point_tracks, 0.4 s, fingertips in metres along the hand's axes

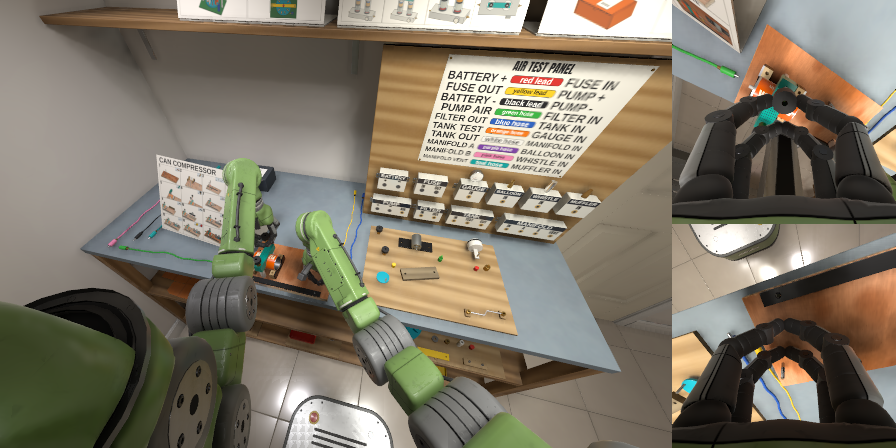R -52 177 775, 1 67 74, -87 -36 34, 0, tips 18 -6 146, 18 7 146, -18 7 146, -18 -6 146. L -230 50 759, 0 67 74, 96 -20 18, 21, tips 19 19 146, 18 -18 146, -18 -7 146, -18 3 147. Base. Camera 745, 0 -67 -74
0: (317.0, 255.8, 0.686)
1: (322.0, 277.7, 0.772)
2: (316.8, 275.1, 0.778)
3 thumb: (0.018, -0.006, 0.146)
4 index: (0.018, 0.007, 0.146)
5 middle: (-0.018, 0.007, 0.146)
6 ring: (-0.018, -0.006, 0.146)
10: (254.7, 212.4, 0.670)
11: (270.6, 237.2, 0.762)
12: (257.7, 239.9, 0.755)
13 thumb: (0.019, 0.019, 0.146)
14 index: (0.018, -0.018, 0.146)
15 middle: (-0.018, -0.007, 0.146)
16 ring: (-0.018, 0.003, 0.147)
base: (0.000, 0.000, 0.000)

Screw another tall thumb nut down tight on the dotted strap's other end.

0: (318.1, 260.8, 0.704)
1: (322.6, 281.5, 0.790)
2: (317.5, 278.9, 0.796)
3 thumb: (0.018, 0.001, 0.143)
4 index: (0.018, -0.003, 0.142)
5 middle: (-0.018, -0.003, 0.142)
6 ring: (-0.018, 0.004, 0.142)
10: (255.1, 212.7, 0.668)
11: (268.5, 237.7, 0.760)
12: (260.1, 239.4, 0.755)
13 thumb: (0.019, 0.008, 0.143)
14 index: (0.018, -0.002, 0.140)
15 middle: (-0.018, 0.008, 0.139)
16 ring: (-0.018, -0.013, 0.138)
